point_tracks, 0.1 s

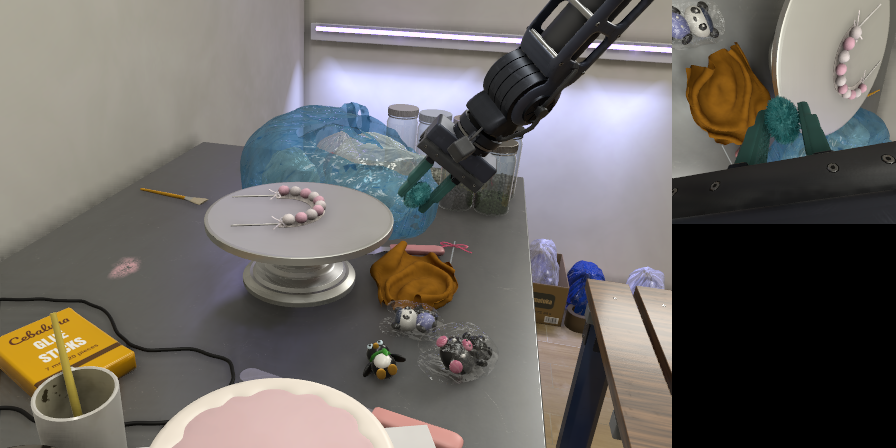R 123 -43 905, -57 63 53, -79 -60 -13, 31. Camera 510, 3 -91 -42
0: (467.9, 140.9, 0.842)
1: (427.1, 205.3, 0.908)
2: (402.0, 185.5, 0.902)

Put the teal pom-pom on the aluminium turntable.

0: (453.8, 142.4, 0.830)
1: (414.6, 204.2, 0.905)
2: (389.1, 186.6, 0.894)
